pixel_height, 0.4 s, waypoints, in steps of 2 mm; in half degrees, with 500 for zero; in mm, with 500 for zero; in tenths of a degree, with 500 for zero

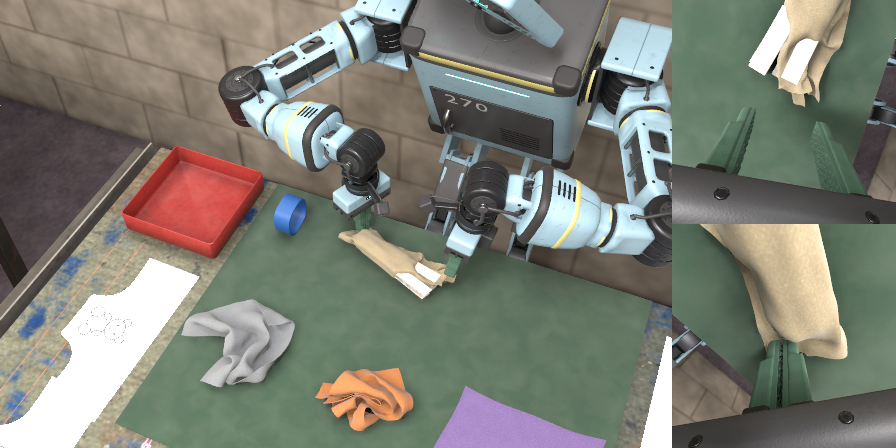R 11 1287 1115, 1 100 1, -78 1 -63, 1. L 182 1202 954, -15 99 8, 44 -1 90, 51. Base. Camera 2158, -3 75 66, 100 3 0

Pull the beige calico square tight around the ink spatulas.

R361216449500500500499 L456258478 B500500500
